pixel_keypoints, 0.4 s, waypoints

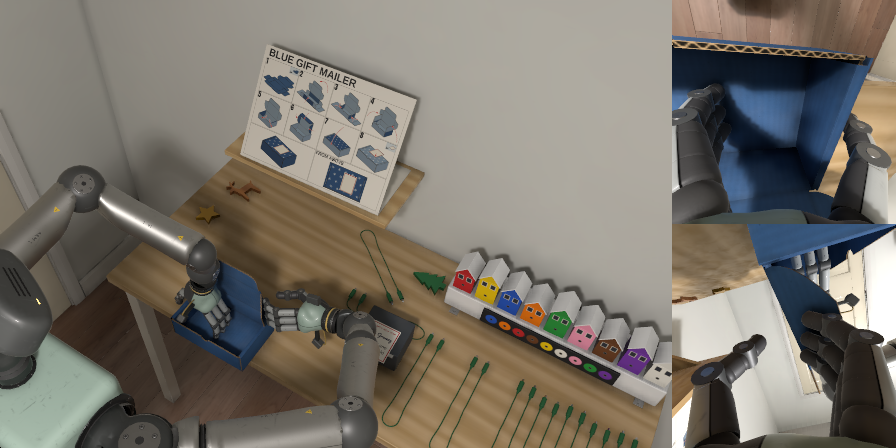R -148 193 1574, -87 -20 45, -49 51 -71, 36, tips 0 -28 145, 23 27 146, 0 25 146, -23 25 146. L -354 236 1680, -19 58 79, -84 -51 17, 122, tips 0 70 145, 23 -67 147, 0 -70 146, -23 -67 147. Base. Camera 2243, 3 -66 -75

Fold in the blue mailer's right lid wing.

R480635501445604503431628498t500499500i500507502m500508502r500509502 L368606506343615503385658509i500497500m500501500r500499500 B500500500
